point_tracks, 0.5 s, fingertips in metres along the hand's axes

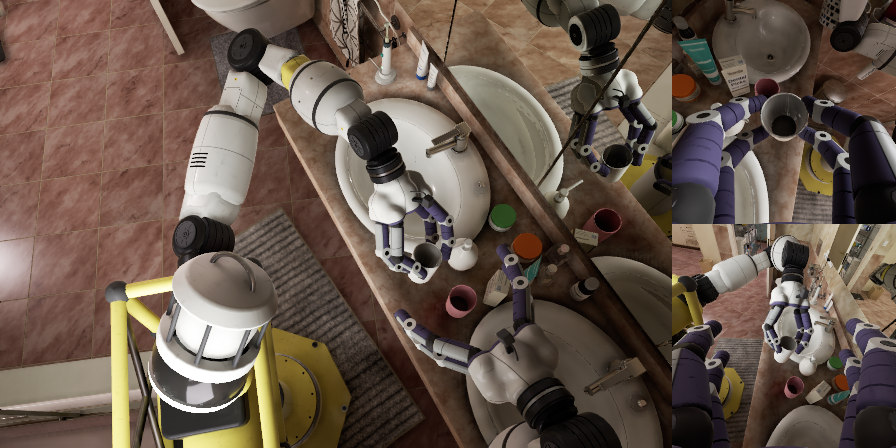R 240 137 1012, -37 -58 73, 84 -54 -1, 202, tips 29 -117 235, 29 116 235, -29 116 235, -29 -116 235. L 216 85 1259, 40 83 39, -76 54 -36, 52, tips 30 39 234, 29 -39 234, -29 -38 234, -29 39 234. Camera 2204, -7 -36 -93
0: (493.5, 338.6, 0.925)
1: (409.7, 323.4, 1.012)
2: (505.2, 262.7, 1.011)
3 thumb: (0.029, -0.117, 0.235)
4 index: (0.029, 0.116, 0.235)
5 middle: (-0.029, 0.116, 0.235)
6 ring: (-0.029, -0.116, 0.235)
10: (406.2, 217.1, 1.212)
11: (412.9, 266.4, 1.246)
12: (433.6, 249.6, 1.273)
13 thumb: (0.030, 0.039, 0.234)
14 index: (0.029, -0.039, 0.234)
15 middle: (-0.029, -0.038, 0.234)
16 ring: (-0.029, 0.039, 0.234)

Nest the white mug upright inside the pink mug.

0: (493.5, 339.2, 0.924)
1: (409.7, 323.6, 1.012)
2: (505.5, 263.1, 1.011)
10: (444.8, 244.6, 1.181)
11: (451.2, 290.7, 1.227)
12: (470.5, 277.9, 1.236)
13 thumb: (0.029, 0.029, 0.232)
14 index: (0.029, -0.022, 0.230)
15 middle: (-0.029, -0.022, 0.230)
16 ring: (-0.029, 0.022, 0.230)
